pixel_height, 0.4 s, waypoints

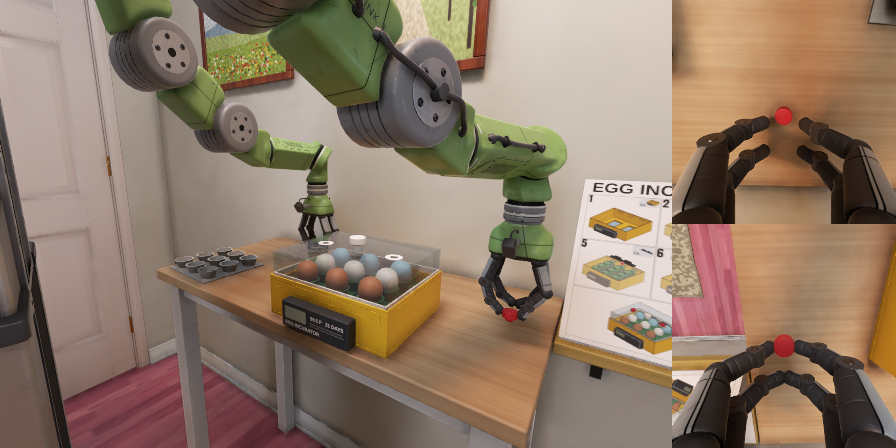R 305 262 542, 1 100 0, -79 0 61, 18, tips 18 -16 147, 18 18 146, -18 6 143, -18 -6 143. L -52 272 963, 1 100 0, -79 0 61, 31, tips 18 23 147, 18 -24 147, -18 -24 146, -18 23 146. Base. Camera 320, 0 21 98, 100 0 0

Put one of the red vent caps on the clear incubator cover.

R482261130500500500486t500514494i500480492m500492496r500508496 L317244049500500500499t500500500i500500500m500500500r500500500 B500500500
